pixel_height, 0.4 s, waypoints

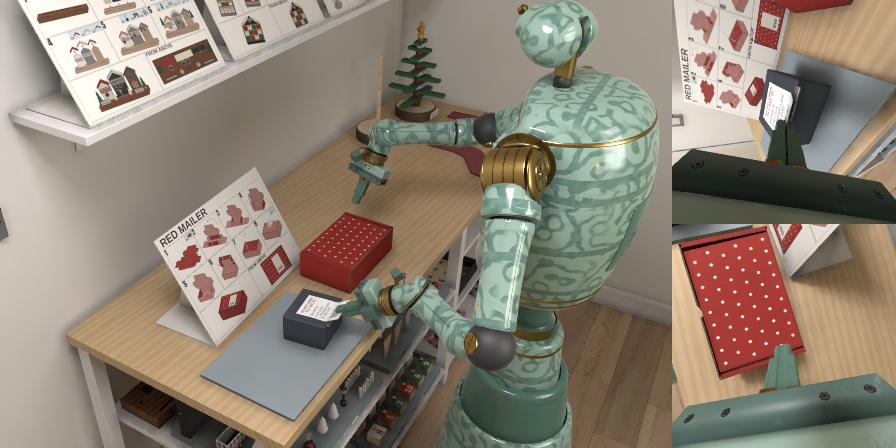R 68 998 1693, -36 91 -21, -79 -18 58, 0. L 23 1041 1245, -80 50 34, 46 87 -19, 0. Base. Camera 1143, 0 54 84, 100 -1 0

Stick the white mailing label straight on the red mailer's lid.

R356198144 L341304119500500500500 B500500500
